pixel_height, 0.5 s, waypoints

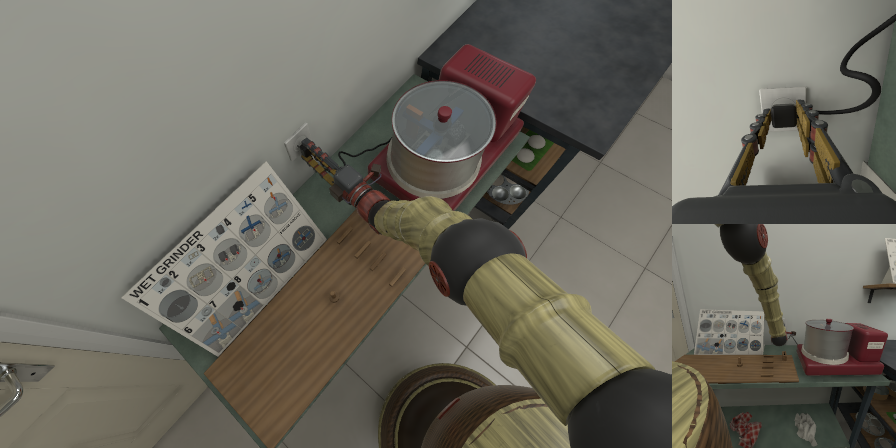R -143 781 556, -67 1 74, 0 100 -1, 39. Base. Camera 951, -9 91 40, 100 10 0

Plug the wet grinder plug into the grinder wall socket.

R307148172501500500497 B501501500
